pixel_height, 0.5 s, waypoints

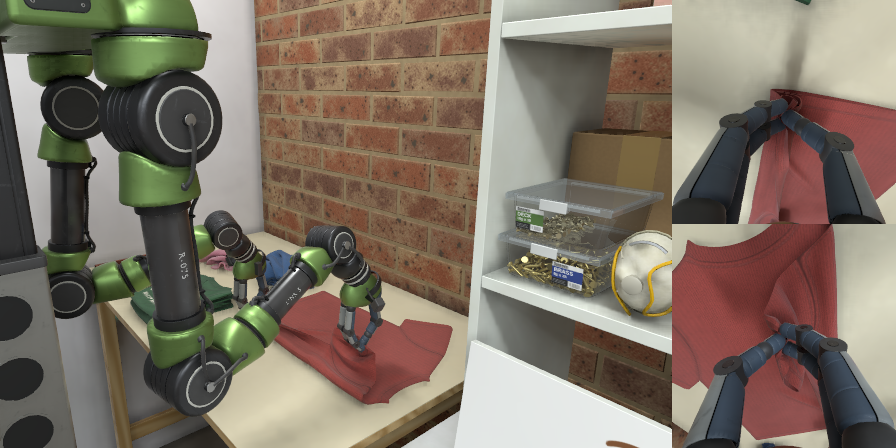R 48 518 940, -1 100 -1, -87 -1 -49, 0, tips 0 -7 145, 12 4 147, -12 4 147. L -217 551 1171, 0 100 0, 69 0 72, 0, tips 0 6 144, 12 -5 147, -12 -4 147. Base. Camera 587, 0 27 96, 100 0 0

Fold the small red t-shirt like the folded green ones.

R369352030500500500500t500530480i500473484m500475485 L255309027501499500500t500472482i500527484m500524486 B500500500
